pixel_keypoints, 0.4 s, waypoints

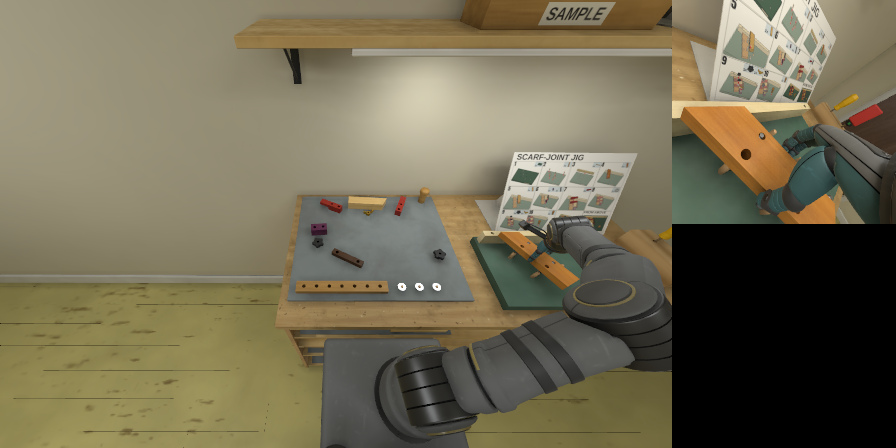R 631 98 699, -1 67 75, 91 -31 29, 51, tips 13 7 105, 20 70 105, 6 71 105. Base. Head 0 49. Camera 1544, 0 -66 -75

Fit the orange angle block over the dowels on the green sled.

R726512517691552518703543512t501520498i499489499m500491498 B500501500
